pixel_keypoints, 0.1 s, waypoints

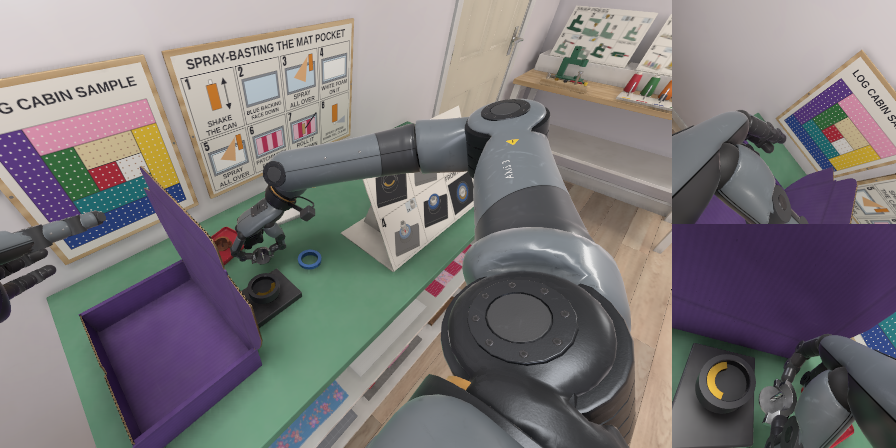R -168 67 701, 0 75 66, -96 18 -20, 21, tips 17 21 108, 26 71 109, 6 45 63, -14 42 57. L -328 13 369, 20 -37 91, 90 -29 -31, 96, tips 17 13 122, 29 -106 123, 6 -107 125, -18 -107 121. Base. Camera 604, 0 -75 -66

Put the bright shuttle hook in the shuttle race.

R412506454427564461416572457t503512496i499489496m500500500r500499501 L111602502 B500500500
